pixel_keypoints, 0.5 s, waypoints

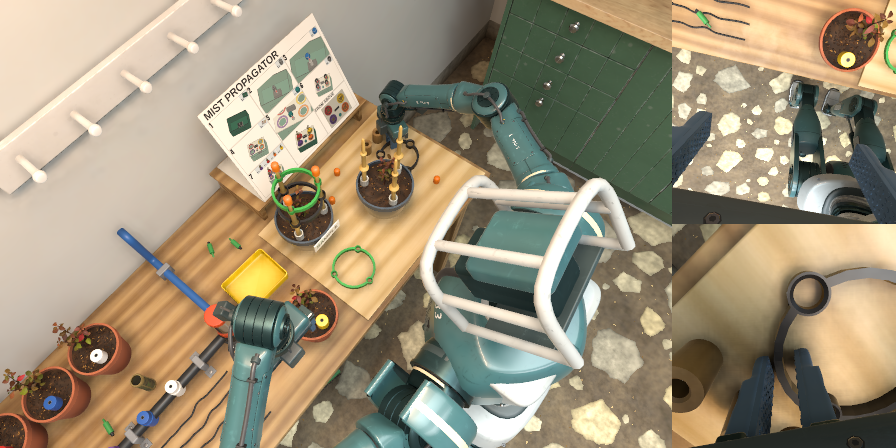R 169 -250 1480, 8 45 89, 40 81 -44, 18. L -85 219 830, 7 43 90, 64 -71 29, 110. Base. Camera 1258, -7 -43 -90

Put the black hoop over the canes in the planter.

R555339500552373497556380503 L437666500 B500500500
